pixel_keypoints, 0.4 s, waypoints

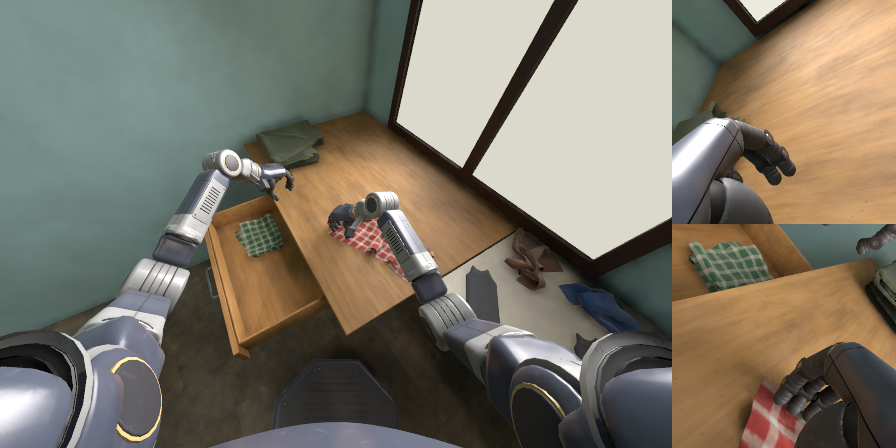R 16 27 780, -2 60 80, -80 -49 35, 38, tips 15 19 124, 21 71 125, 4 71 125, -13 71 122, -27 75 109. L -182 -109 763, 8 52 85, -61 70 -37, 41, tips 15 -19 124, 24 -75 125, 6 -76 125, -10 -40 66, -22 -39 60. Base. Head 0 52. Camera 1407, 0 -62 -79

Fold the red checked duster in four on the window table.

R505478505507515510500508500t500505500i500493500m500492500r500492500l500492500 L435412501441459503451444498t500500500i500500500m500499499r500500500l500500500 B499500501
